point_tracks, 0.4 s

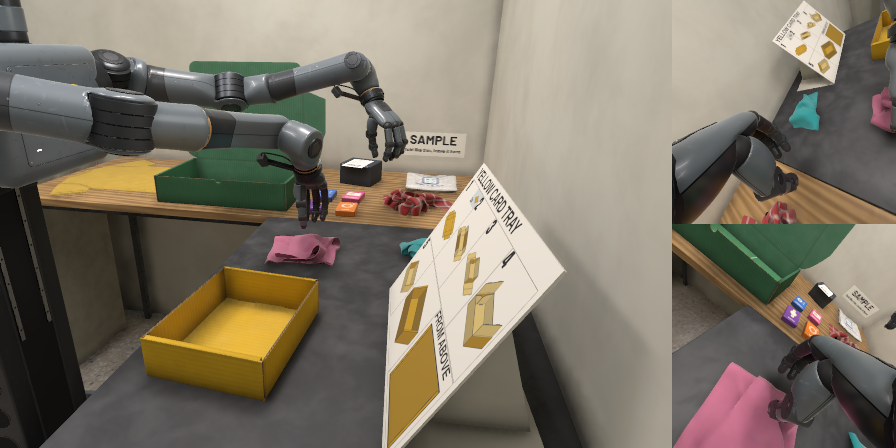R -70 -12 1091, -2 96 29, 20 -28 94, 41, tips 17 18 123, 26 75 125, 6 76 124, -15 76 121. L 119 -183 1185, -1 94 35, -63 -28 73, 31, tips 16 -23 123, 26 -71 124, 6 -71 125, -15 -71 121. Base. Camera 444, 1 -93 -35
0: (306.2, 168.2, 1.057)
1: (302.6, 221.3, 1.063)
2: (309.2, 214.6, 1.120)
3: (0.017, 0.018, 0.123)
4: (0.026, 0.075, 0.125)
5: (0.006, 0.076, 0.124)
6: (-0.015, 0.076, 0.121)
10: (382.6, 105.6, 1.143)
11: (373.8, 151.3, 1.204)
12: (387.5, 154.5, 1.167)
13: (0.016, -0.023, 0.123)
14: (0.026, -0.071, 0.124)
15: (0.006, -0.071, 0.125)
16: (-0.015, -0.071, 0.121)
base: (0.000, 0.000, 0.000)

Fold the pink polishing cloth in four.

0: (306.9, 179.6, 1.067)
1: (303.4, 232.1, 1.072)
2: (309.9, 225.0, 1.129)
10: (382.6, 105.6, 1.143)
11: (373.8, 151.3, 1.204)
12: (387.6, 154.5, 1.166)
